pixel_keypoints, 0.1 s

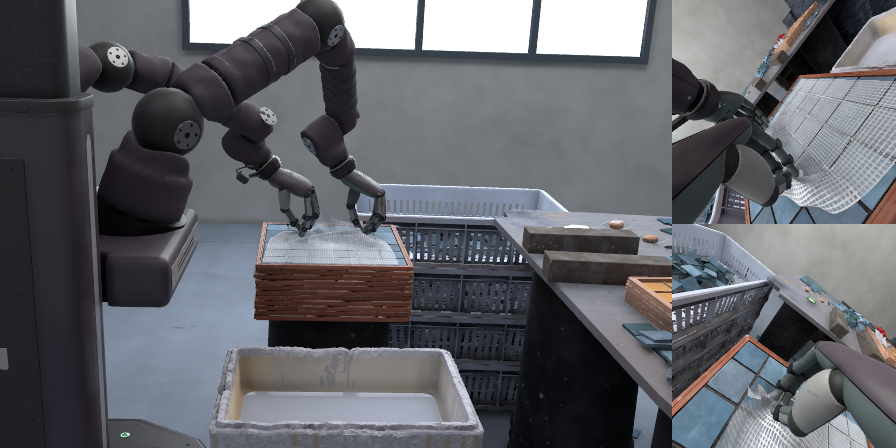R 66 11 1768, -3 95 30, 100 2 6, 0, tips 14 34 139, 21 44 142, 5 44 141, -13 42 136, -27 44 121. L -84 13 1745, 12 91 40, -97 3 23, 0, tips 14 -46 137, 23 -46 142, 4 -42 140, -13 -42 136, -27 -44 121. Camera 1100, 3 -96 -26

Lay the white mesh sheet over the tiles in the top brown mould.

R529434501t505531487i497480489m500490495r500501500 L456438501459508500468508500t505477489i495520488m501509495r500499500
